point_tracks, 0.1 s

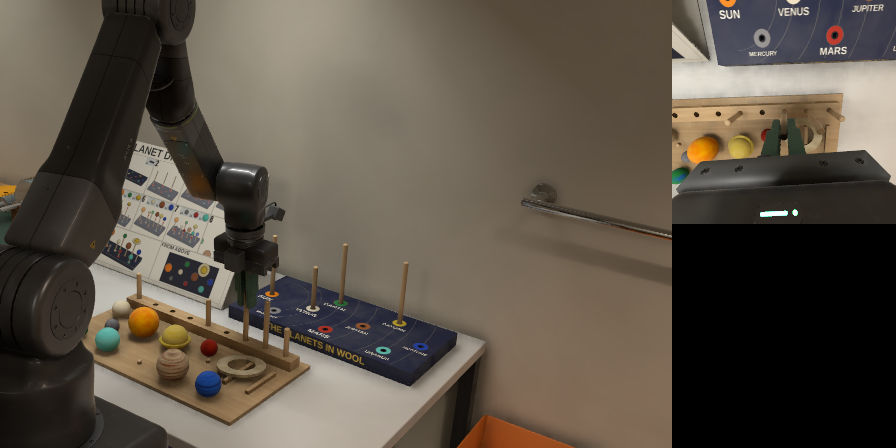R -163 139 1425, -3 91 41, 87 22 -44, 9. Base. Camera 731, 7 -94 -34
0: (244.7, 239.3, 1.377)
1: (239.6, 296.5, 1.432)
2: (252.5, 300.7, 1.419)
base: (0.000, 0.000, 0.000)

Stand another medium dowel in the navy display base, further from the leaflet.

0: (247.1, 223.7, 1.368)
1: (243.8, 282.5, 1.421)
2: (252.8, 285.3, 1.412)
